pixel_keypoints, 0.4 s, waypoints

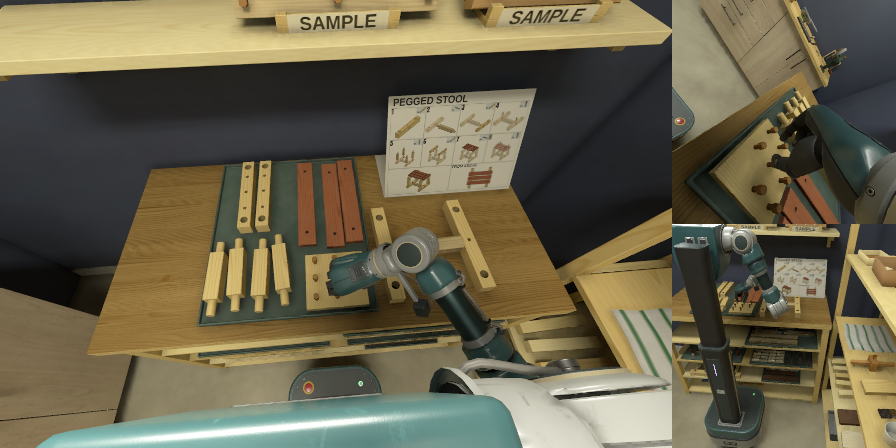R 14 145 638, -19 30 93, -92 27 -28, 13, tips 15 27 125, 15 66 126, 6 43 74, -10 40 66, -22 40 59. Base. Head -4 59. Camera 1584, 0 -51 -86

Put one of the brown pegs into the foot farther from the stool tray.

R513585504505590502496597504t500500500i500499500m500500500r500500500l500500499 B500500500
